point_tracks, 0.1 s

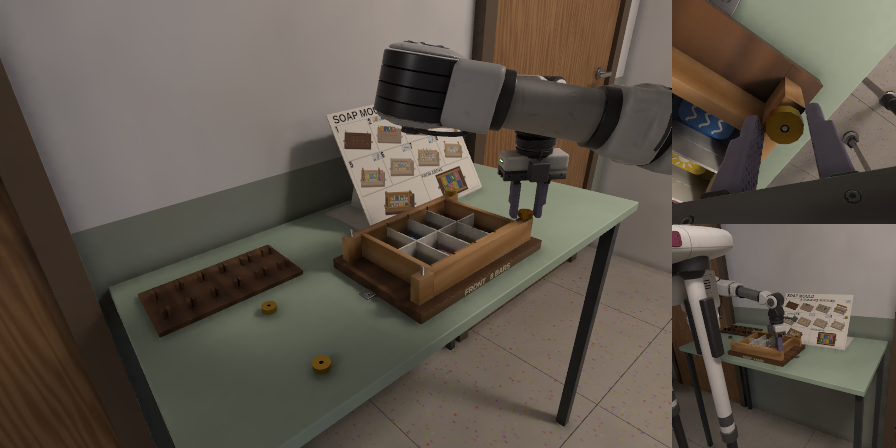R 379 -26 813, 8 90 43, 99 -3 -11, 35. Base. Camera 445, -7 -90 -44
0: (532.7, 151.6, 0.761)
1: (510.3, 210.5, 0.816)
2: (538.9, 209.6, 0.810)
base: (0.000, 0.000, 0.000)

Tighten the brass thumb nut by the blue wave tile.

0: (532.9, 151.7, 0.760)
1: (514.5, 213.4, 0.803)
2: (534.5, 206.8, 0.823)
